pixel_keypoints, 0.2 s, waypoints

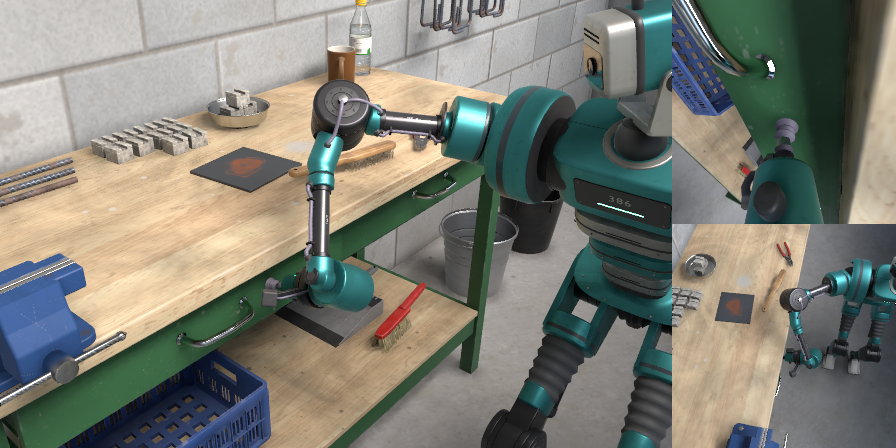R -117 108 1152, -73 6 68, -28 -93 -22, 40. Camera 691, 0 -88 -47

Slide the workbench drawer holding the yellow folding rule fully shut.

R473587507431610507421563507
